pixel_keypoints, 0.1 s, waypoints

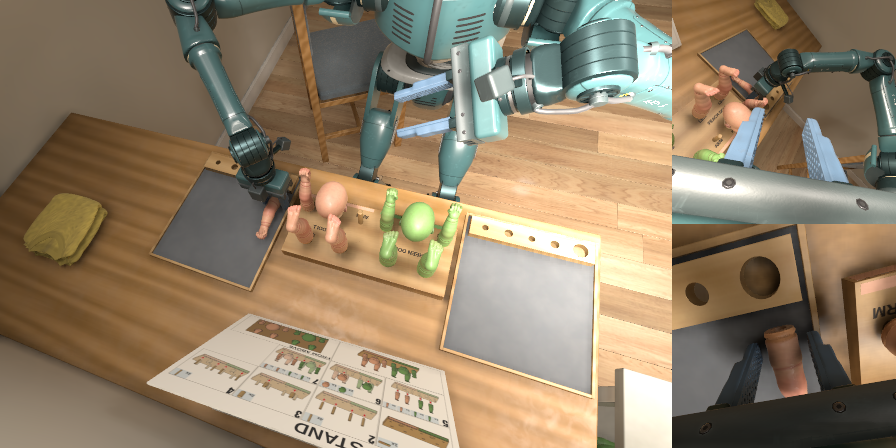R -150 -55 855, 8 44 89, 94 27 -22, 46. L 96 -150 475, -78 5 62, -8 -100 -2, 40. Base. Camera 755, -8 -44 -90

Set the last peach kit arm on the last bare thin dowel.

R425423499434463493443467504 L662298500567303500570368500 B500501500
